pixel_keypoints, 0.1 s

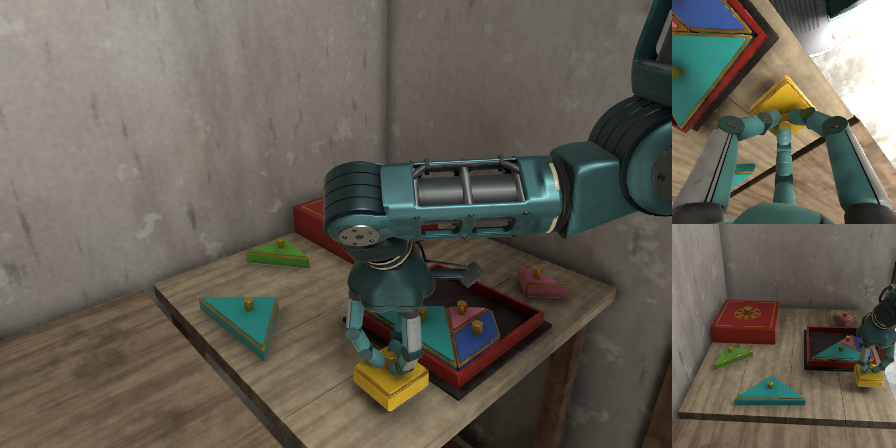R 66 165 612, 3 91 42, -55 37 -75, 10, tips 0 -13 152, 13 7 152, -10 6 153. Base. Camera 489, -3 -91 -42

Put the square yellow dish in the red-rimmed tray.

R569531531568648523563661534t500507497i489494494m511494494 B500500500
